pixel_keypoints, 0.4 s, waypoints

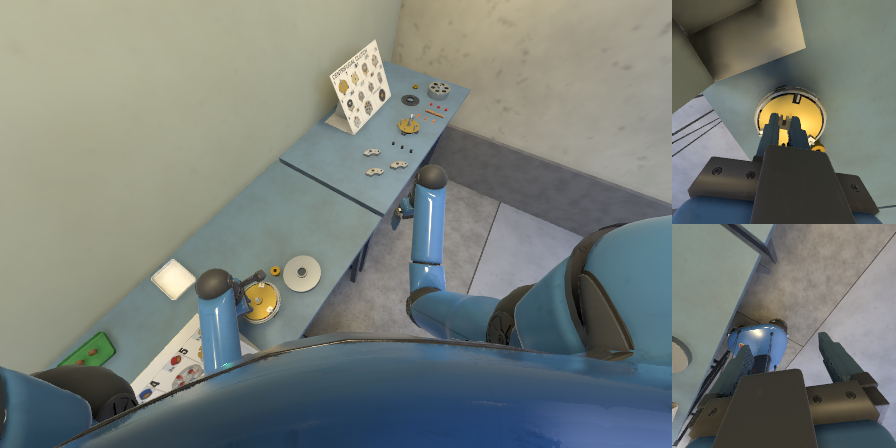R 246 -3 832, 0 50 86, 99 -14 8, 94. L -274 253 759, 1 51 86, -44 -77 46, 17. Base. Camera 895, 0 -51 -86

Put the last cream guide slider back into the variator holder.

R582466500 L390605531404614523406626530 B500500500
